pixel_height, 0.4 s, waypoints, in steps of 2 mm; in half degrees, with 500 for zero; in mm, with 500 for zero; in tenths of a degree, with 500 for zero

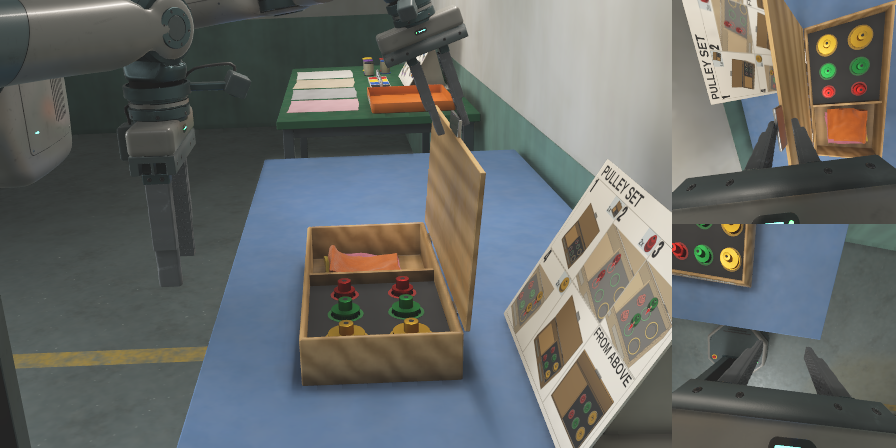R -194 321 808, 0 100 1, 2 1 -100, 77. L 170 256 1186, 33 94 0, -94 33 -1, 29. Base. Camera 1379, -1 33 94, 100 4 0

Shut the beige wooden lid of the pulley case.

R177259529 L420123561500500494499 B500500500
